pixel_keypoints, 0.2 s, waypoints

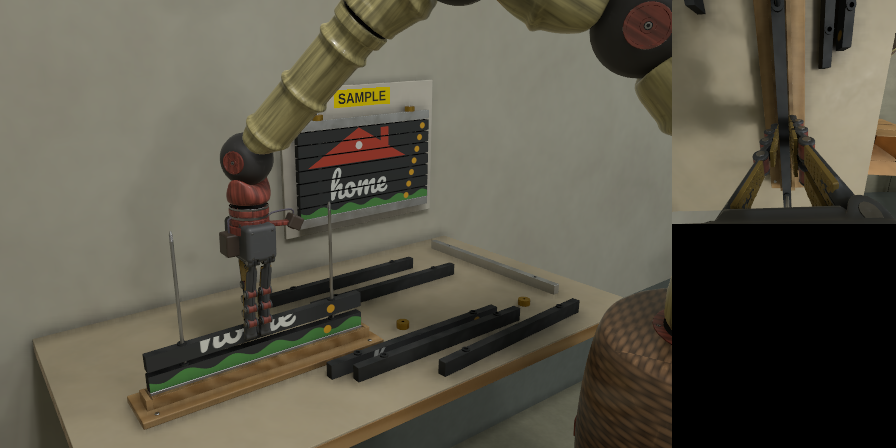R -138 165 999, 0 96 28, 55 23 -80, 14. Base. Camera 538, -2 -96 -29

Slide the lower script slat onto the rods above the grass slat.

R416549502412641509425658494 B500501500
